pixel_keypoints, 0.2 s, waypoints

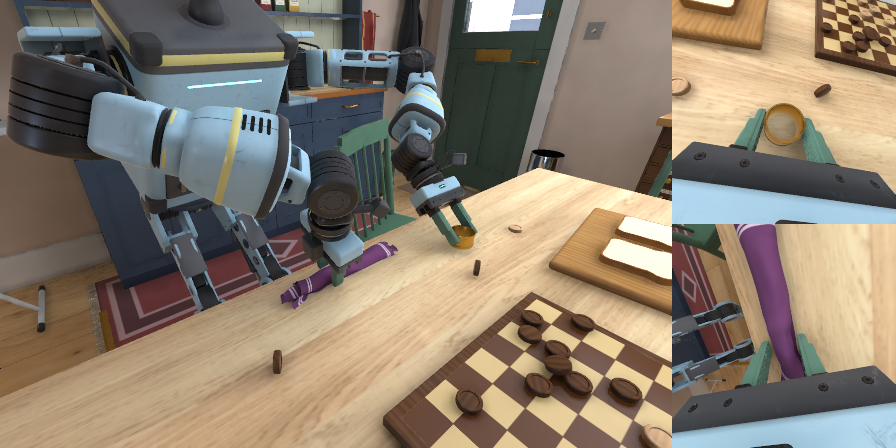R -11 84 613, -2 66 75, 58 62 -53, 37. L 264 22 706, 46 86 -23, -81 30 -51, 50. Base. Camera 388, -1 -88 -48

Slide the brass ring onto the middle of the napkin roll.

R489500504484552503503585494 L595428486616507489633495485 B500500500
